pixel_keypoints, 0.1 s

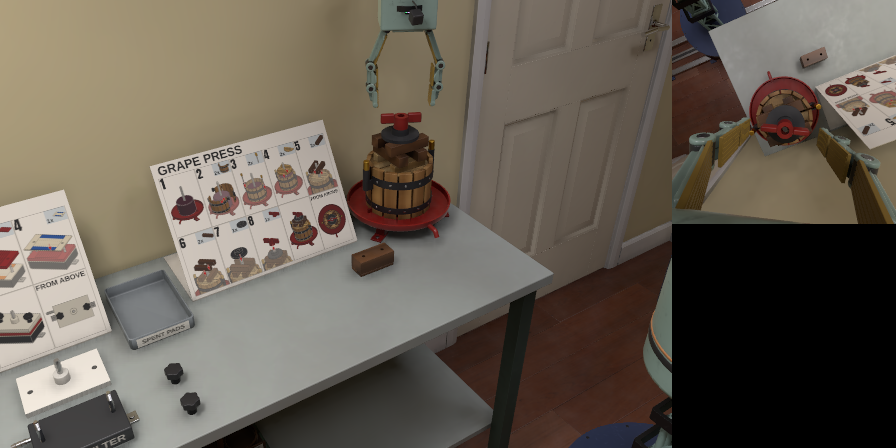R 154 -291 1518, 2 84 55, -100 3 -1, 116. Base. Camera 1680, -2 -84 -55

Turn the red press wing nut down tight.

R577219475606298475545300476 B500500500
